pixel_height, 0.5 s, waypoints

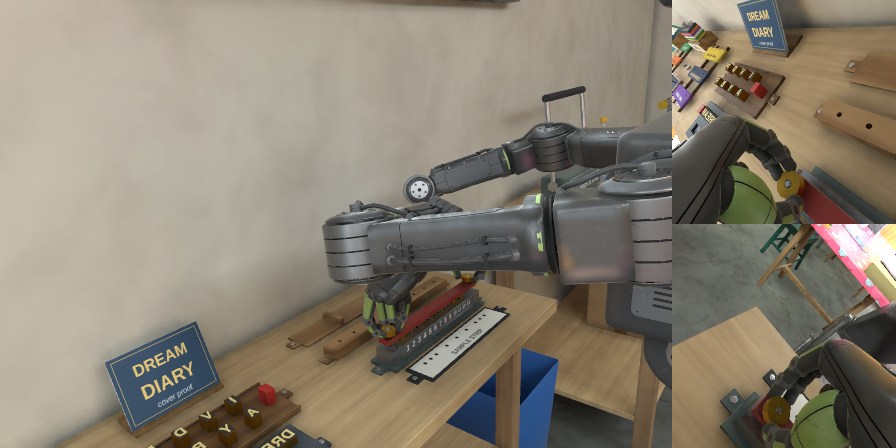R 258 463 1055, -1 100 0, 91 1 -41, 24, tips 15 25 124, 24 63 126, 6 64 125, -10 40 66, -22 40 59. L 60 463 843, 0 100 1, 94 0 35, 21, tips 15 -29 123, 23 -65 124, 6 -65 124, -10 -40 63, -21 -39 57. Base. Camera 538, -2 29 96, 100 8 0

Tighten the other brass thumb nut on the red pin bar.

R467274076499621501482t501512497i499493498m500494498r500500495l501500496 L387326076499620500485t501486496i499505499m499507498r500500496l500499496 B500500500
